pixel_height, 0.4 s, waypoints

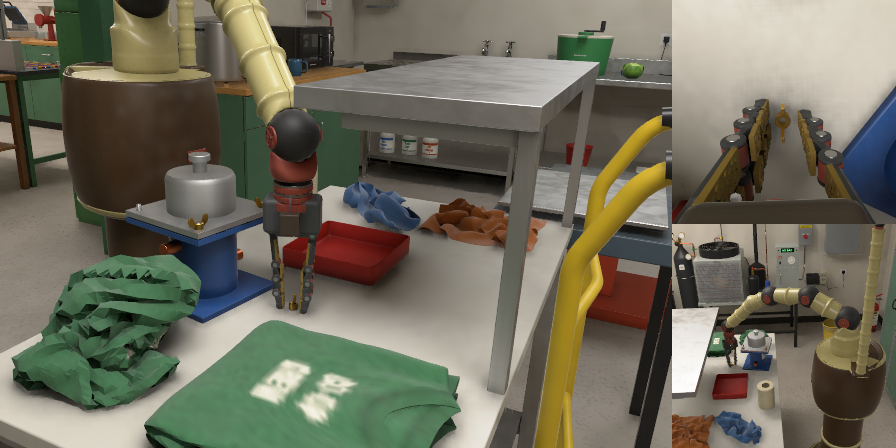R -62 460 941, 0 100 1, -100 0 6, 28. Camera 483, 1 33 94, 100 -3 0

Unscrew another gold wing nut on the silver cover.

R282216157500451500510
